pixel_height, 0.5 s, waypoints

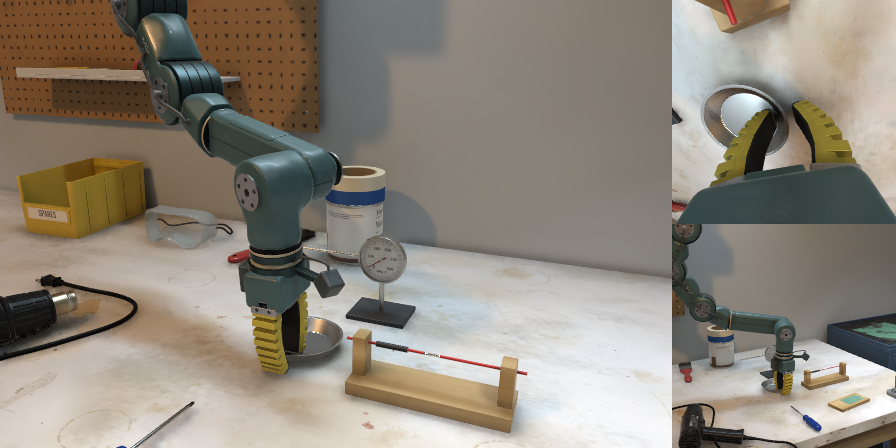R -66 389 679, 4 100 7, -40 8 -91, 25. Base. Camera 398, 0 29 96, 100 0 0

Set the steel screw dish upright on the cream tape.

R284357009499500499475 B500500500
